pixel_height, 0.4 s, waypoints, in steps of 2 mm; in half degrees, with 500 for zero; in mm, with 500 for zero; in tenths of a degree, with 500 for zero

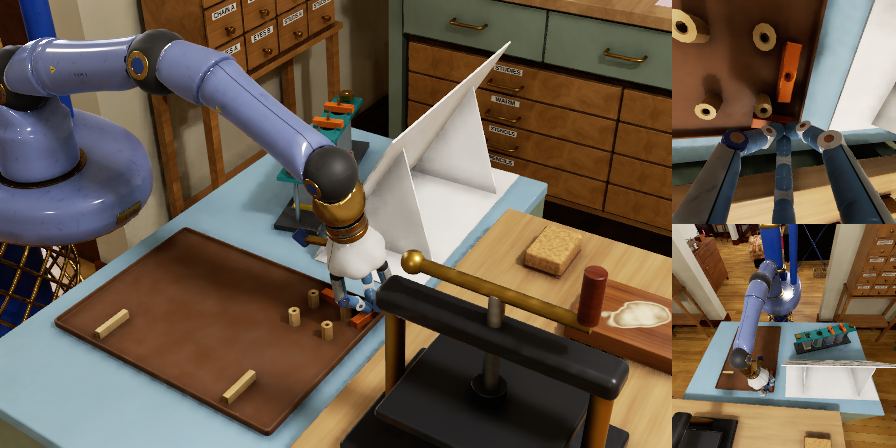R 25 825 1005, 21 97 12, 83 -24 50, 3, tips 0 -9 146, 9 5 147, -9 5 146. Base. Camera 1660, -2 56 83, 100 3 0

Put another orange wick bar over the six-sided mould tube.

R368303417501499501501t500498501i500500500m501500500 B500500500
